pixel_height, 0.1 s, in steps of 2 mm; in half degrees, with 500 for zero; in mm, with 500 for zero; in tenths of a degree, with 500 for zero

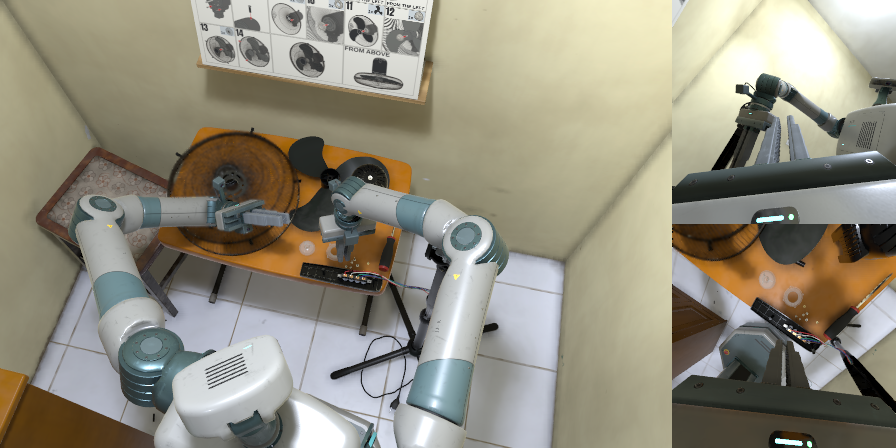R -23 1451 614, -8 99 -13, 97 11 24, 7. L -169 1309 649, 79 -50 -36, -61 -55 -57, 13. Base. Camera 2259, -3 90 44, 100 3 0

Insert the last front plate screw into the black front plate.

R346260370514491492501 L280219475500500500500 B500500500
